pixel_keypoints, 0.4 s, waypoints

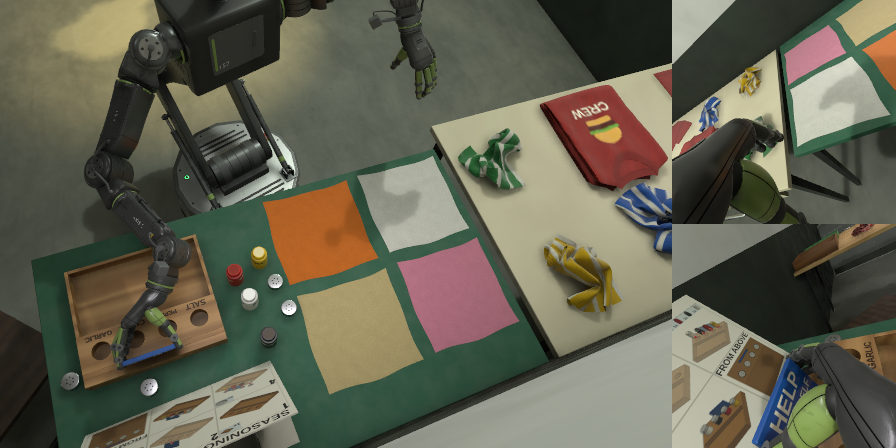R -397 279 1060, 30 95 2, -93 30 -21, 96, tips 15 -12 122, 21 110 121, 5 109 124, -12 108 121, -28 103 103. L 194 -392 1348, -11 43 89, -59 -75 29, 96, tips 15 12 123, 21 -106 124, 4 -106 125, -13 -107 122, -28 -104 102. Base. Camera 1216, 11 -44 -89

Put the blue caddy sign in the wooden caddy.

R298608512339674501288702502t498513502i500488504m500494501r500496501 L581235500556263500583306500
